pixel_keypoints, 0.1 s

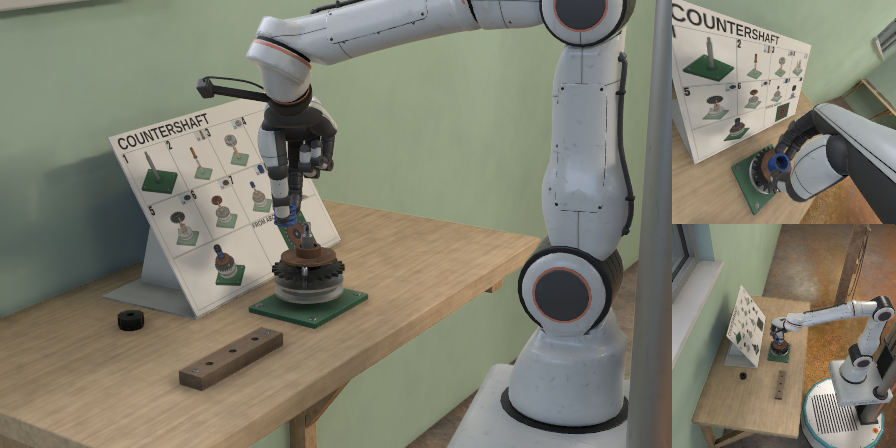R -79 -29 1679, 1 96 29, 7 -29 95, 27, tips 21 43 176, 34 92 178, 9 92 178, -14 60 80, -31 59 72. Base. Camera 652, -2 -95 -30

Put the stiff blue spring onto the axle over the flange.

R464343513465459518467451509t500511497i500495499m500494498r500500500l501500500 B500500500
